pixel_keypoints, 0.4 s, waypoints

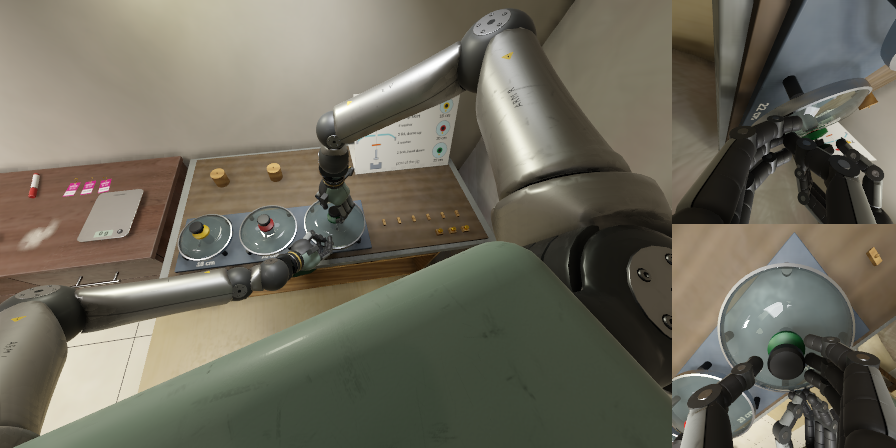R -7 -45 748, -1 50 87, 84 47 -26, 48, tips 0 -33 145, 23 31 147, 0 32 147, -23 31 146. L -37 60 734, 49 -27 83, -51 -86 3, 0, tips 0 8 141, 23 10 139, 0 -5 146, -23 4 143. Base. Camera 741, 0 -51 -86

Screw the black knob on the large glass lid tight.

R497445499488481481505476516t500499500i500500500m500500500r500500500 L465546506486522505489530505t500494497i500494504m500507497r500500499 B500500500
